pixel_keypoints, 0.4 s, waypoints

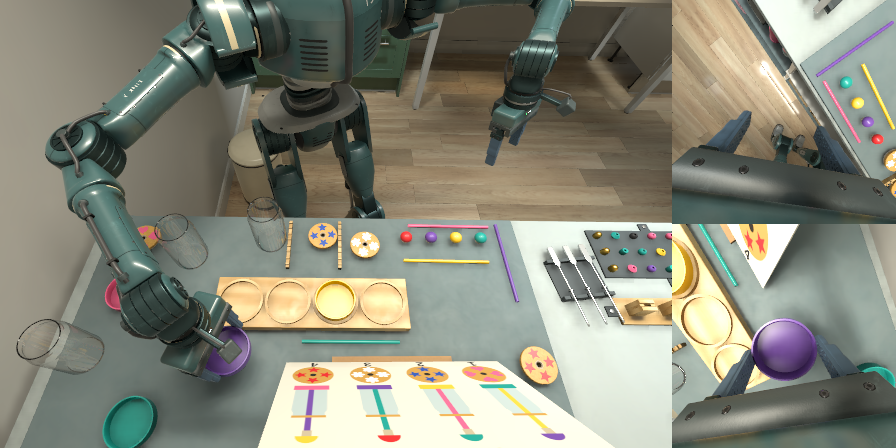R -197 220 594, 15 57 81, -27 81 -52, 83. L 389 -174 785, 10 64 76, -75 56 -37, 88. Base. Camera 726, 2 -53 -84

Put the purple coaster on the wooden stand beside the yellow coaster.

R413574601444583578427649596 L681317500 B500500500
